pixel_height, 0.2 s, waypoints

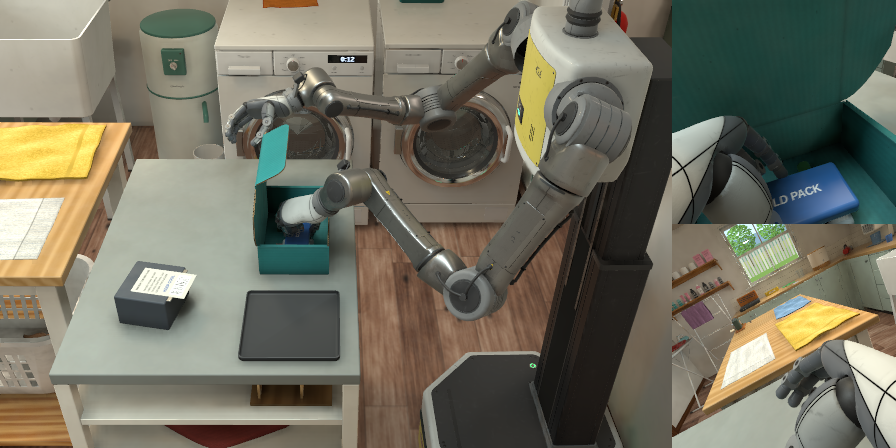R -228 923 1633, -42 48 -77, -88 1 48, 54, tips 13 15 134, 25 86 135, 7 86 135, -11 87 131. L -84 1041 1416, -1 90 43, 100 1 1, 31, tips 13 -18 134, 18 -84 135, 7 -48 68, -11 -47 60. Base. Camera 1084, 0 59 81, 100 0 0

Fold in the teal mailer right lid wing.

R241138157500502501501t500500500i500500500m500499500r500500499 L298229036500500500485t504466491i503534490m500501500r500501500 B500500500
